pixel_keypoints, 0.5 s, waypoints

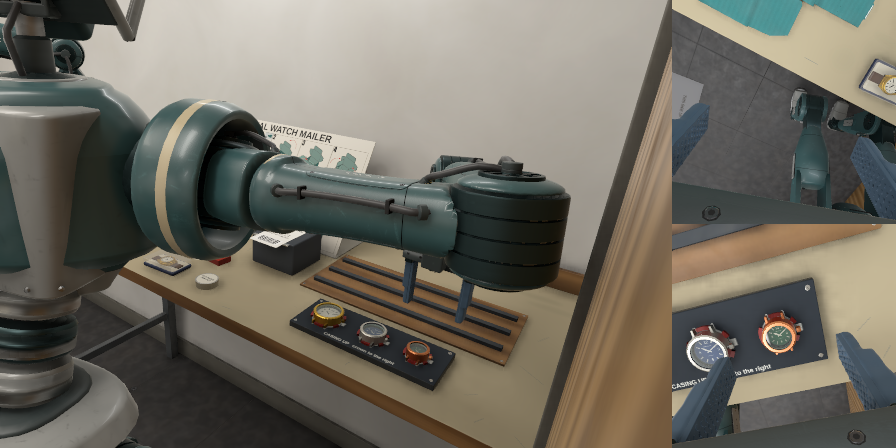R 156 127 730, -7 93 37, 83 26 -50, 78. L -536 -138 963, -7 93 37, 95 18 -27, 110. Base. Camera 486, 7 -93 -37

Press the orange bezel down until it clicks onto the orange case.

R617475483574565489639599479 L238313500271406500222394500 B500500500
